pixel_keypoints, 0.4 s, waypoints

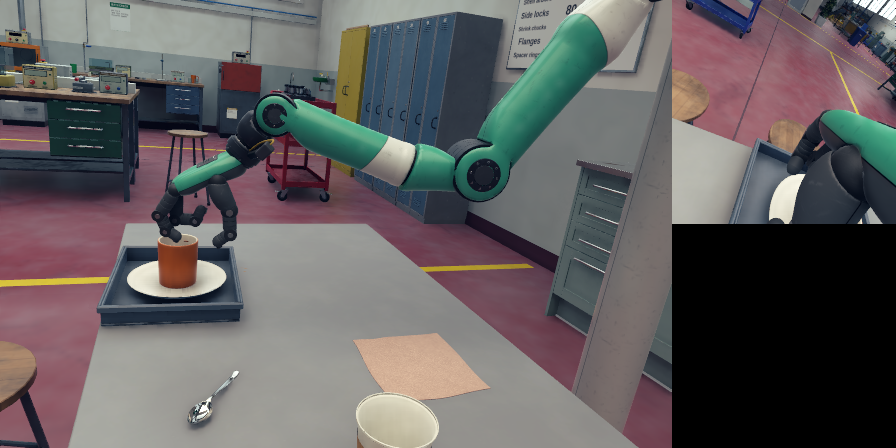R -250 30 867, -11 95 29, -99 -8 -11, 34, tips 23 20 144, 24 93 140, 9 55 93. Camera 457, 10 -95 -29

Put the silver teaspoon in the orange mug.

R385491360395604359370597372t501507490i502491496m500500500
